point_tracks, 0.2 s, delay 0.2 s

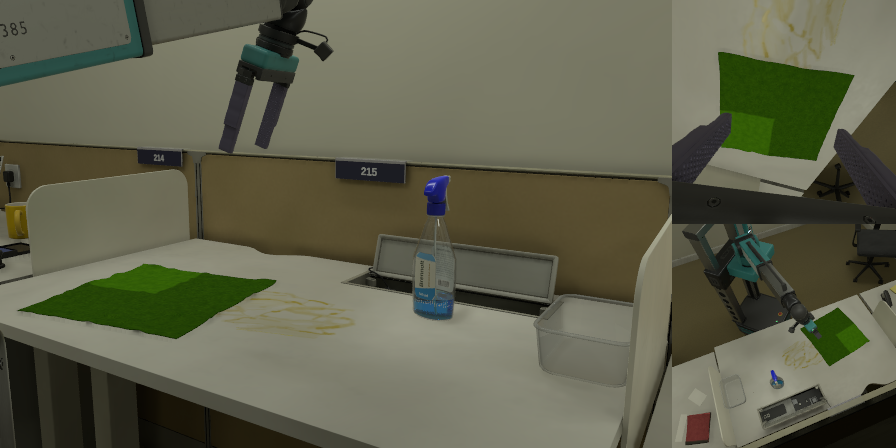R -159 -144 1116, -32 90 29, -35 17 -92, 120. Camera 372, 0 -98 -18
0: (264.8, 75.9, 1.081)
1: (262.9, 139.7, 1.180)
2: (224.9, 143.7, 1.051)

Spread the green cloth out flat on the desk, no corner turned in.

done
